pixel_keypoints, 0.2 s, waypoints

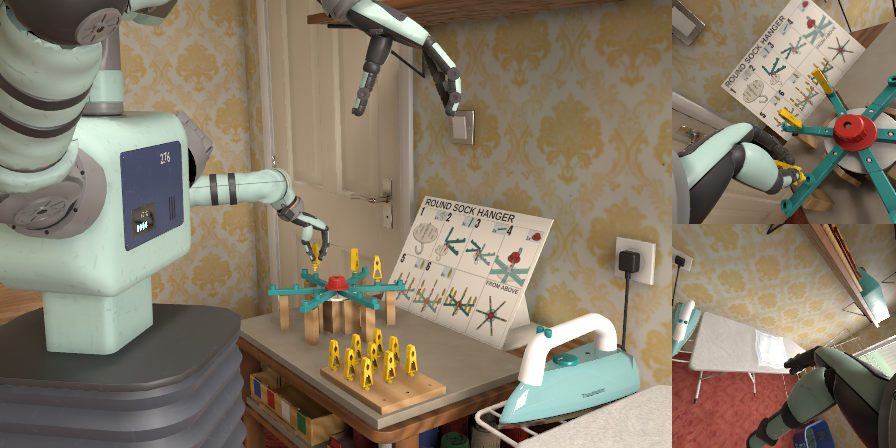R 74 -127 749, 3 98 20, 98 1 -20, 81, tips 13 -10 103, 18 89 104, 3 90 105. L -47 76 1625, 3 98 20, -88 13 -46, 4, tips 13 -31 104, 17 -48 105, 3 -48 105. Base. Camera 567, -3 -98 -20

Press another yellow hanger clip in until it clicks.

R565152500 L477472500476547501483545499t500485495i500509497m501507497 B500500500
